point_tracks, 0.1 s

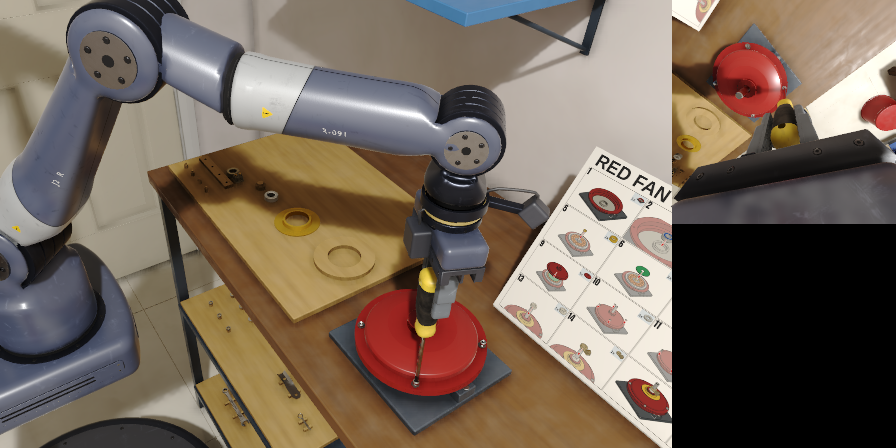R 118 85 702, -3 78 62, 17 62 -77, 31. Base. Camera 715, 3 -78 -62
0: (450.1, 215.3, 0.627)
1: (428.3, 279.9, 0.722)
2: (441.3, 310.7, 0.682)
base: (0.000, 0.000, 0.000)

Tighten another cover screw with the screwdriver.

0: (450.3, 217.7, 0.626)
1: (438.7, 285.6, 0.717)
2: (431.0, 309.2, 0.686)
